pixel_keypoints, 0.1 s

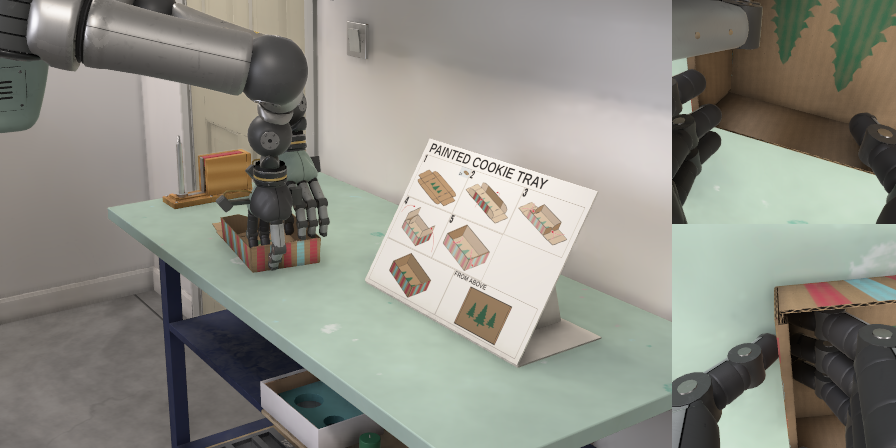R -117 64 1697, -2 93 37, -38 -34 86, 3, tips 0 -11 144, 23 10 146, 0 10 146, -23 10 146. L -68 7 1774, 11 99 9, -44 -4 90, 86, tips 0 54 145, 23 -57 146, 0 -50 146, -23 -52 147. Base. Camera 628, 0 -95 -32

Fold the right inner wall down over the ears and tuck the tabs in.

R436459501438555503435549500t500502499i500498499m500498499r500498500 L458411499455504497476507503t500500500i500517502m500508501r500499500 B500500500
